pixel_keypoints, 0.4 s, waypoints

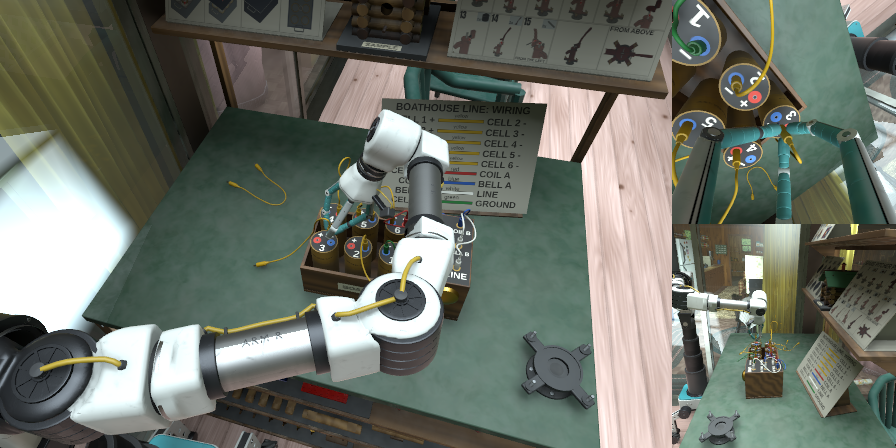R -10 14 994, -37 57 74, -92 -13 -36, 8, tips 0 -11 198, 10 4 200, -9 5 200. Base. Camera 992, -3 -62 -78

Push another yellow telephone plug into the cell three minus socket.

R520463513499513506492511509t500502500i484497495m516495494 B500500500
